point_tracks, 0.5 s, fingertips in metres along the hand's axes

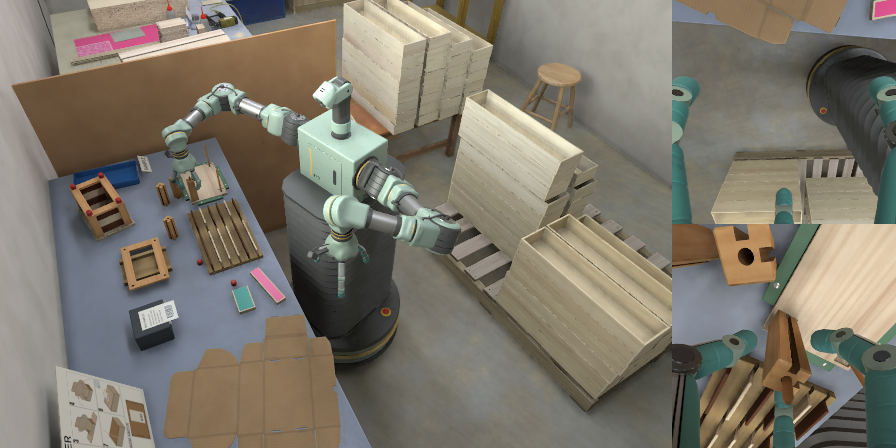R -590 -163 2044, 4 69 73, 90 -33 27, 52, tips 0 -34 147, 30 17 147, -30 17 147. L 16 132 1442, 0 70 72, -86 -37 36, 142, tips 0 82 147, 71 -41 147, -71 -41 147. Base. Camera 1444, 0 -70 -72
0: (182.1, 159.9, 1.957)
1: (181.0, 185.7, 2.035)
2: (198.4, 180.1, 2.054)
3 thumb: (0.000, -0.034, 0.147)
4 index: (0.030, 0.017, 0.147)
5 middle: (-0.030, 0.017, 0.147)
10: (340.8, 241.0, 1.356)
11: (316.6, 258.0, 1.471)
12: (365.4, 280.6, 1.413)
13 thumb: (0.000, 0.082, 0.147)
14 index: (0.071, -0.041, 0.147)
15 middle: (-0.071, -0.041, 0.147)
base: (0.000, 0.000, 0.000)

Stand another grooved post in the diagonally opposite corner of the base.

0: (173.9, 151.5, 1.878)
1: (173.4, 179.9, 1.949)
2: (190.2, 171.9, 1.980)
4 index: (0.030, 0.018, 0.147)
5 middle: (-0.030, 0.018, 0.147)
10: (341.0, 241.0, 1.356)
11: (316.7, 257.9, 1.471)
12: (365.6, 280.6, 1.414)
